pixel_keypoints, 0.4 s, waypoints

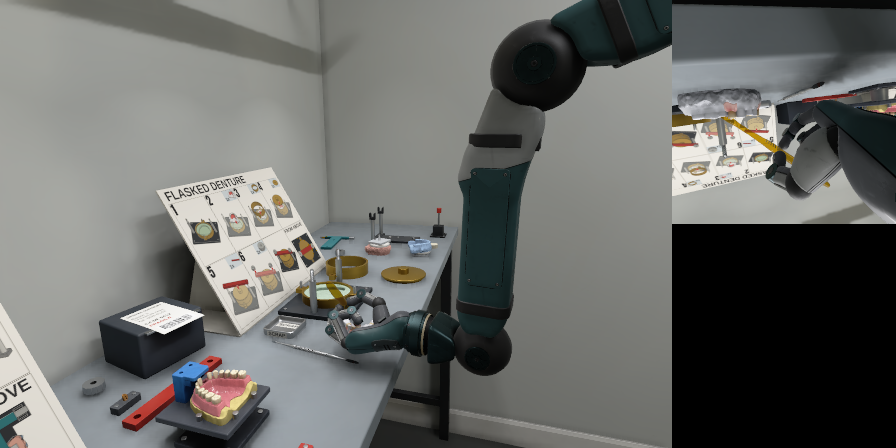R 6 126 724, -50 -55 67, -81 57 -14, 1, tips 20 34 106, 21 56 109, 7 45 62. Base. Camera 364, -4 -98 -22

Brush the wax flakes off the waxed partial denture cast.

R543668491506585492498594493t501504498i500491494m500500500 B500500500
